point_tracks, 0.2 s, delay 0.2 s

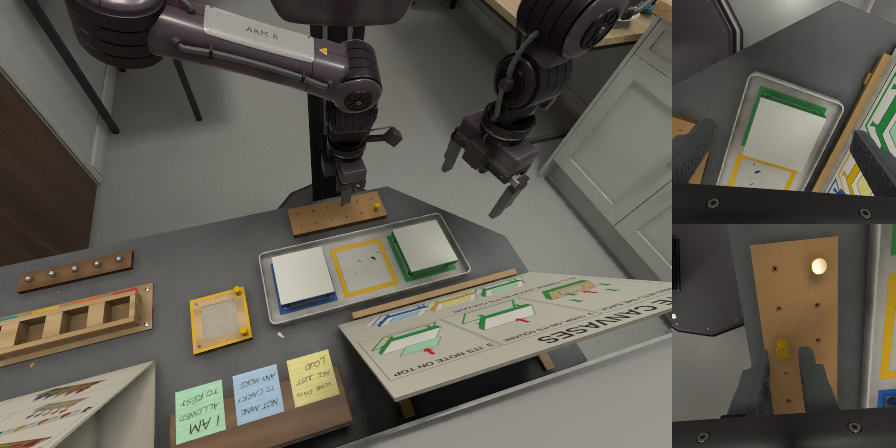R 16 -67 721, -3 56 83, 26 80 -54, 23. L 237 -65 589, -2 57 82, 51 72 -48, 110. Base. Camera 1415, 2 -56 -83
0: (345.5, 150.3, 0.622)
1: (339.9, 184.3, 0.732)
2: (345.4, 199.5, 0.709)
10: (499.8, 131.8, 0.491)
11: (498.0, 211.9, 0.559)
12: (445.7, 162.4, 0.620)
base: (0.000, 0.000, 0.000)

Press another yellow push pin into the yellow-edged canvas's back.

0: (344.8, 159.3, 0.641)
1: (339.5, 191.1, 0.752)
2: (344.8, 206.1, 0.729)
